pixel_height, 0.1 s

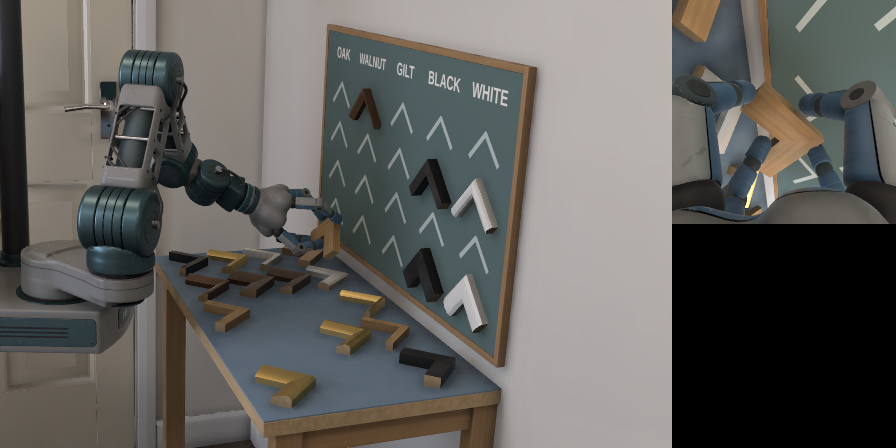R -6 530 1859, 85 41 33, 52 -64 -56, 84, tips 0 -51 157, 34 0 154, 0 53 158, -33 0 154. Base. Camera 641, 1 27 96, 100 -5 0

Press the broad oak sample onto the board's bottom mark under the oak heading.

R315220115505500485486t500512498i500500500m500480496r500500500 B500500500
